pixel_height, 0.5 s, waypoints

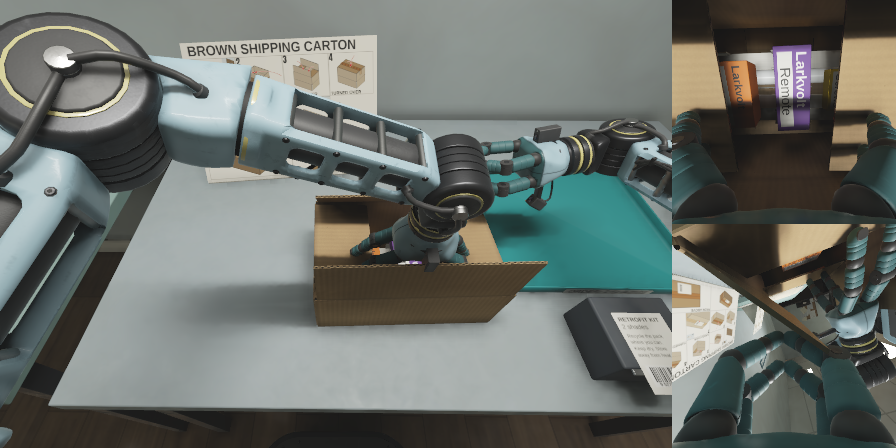R 216 343 376, -98 17 -7, 1 -29 -96, 0, tips 19 -7 131, 19 7 131, -19 7 130, -19 -6 130. L 119 440 263, 1 99 14, 100 -1 -1, 112, tips 19 87 118, 19 -88 118, -19 -88 118, -19 88 117. Base. Head 0 52. Camera 549, 0 79 62, 100 0 0

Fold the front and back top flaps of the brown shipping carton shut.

R464213142530499501500t500502499i500495498m500497498r500503499 L382230146500497500500t500501500i500500500m500499499r500498501 B500500500
